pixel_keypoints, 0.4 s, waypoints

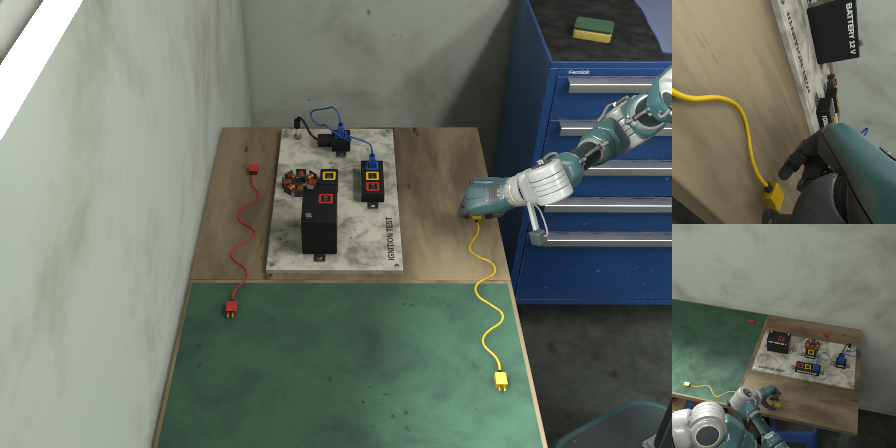R 297 -19 1687, 2 24 97, -100 -1 2, 19, tips 15 23 124, 15 70 125, 6 44 74, -10 40 66, -22 39 59. Base. Camera 1096, -1 -76 -65

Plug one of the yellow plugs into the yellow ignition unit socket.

R649466503646489503631488503t500503500i500498500m500500499r500500500l500500500 B500500500
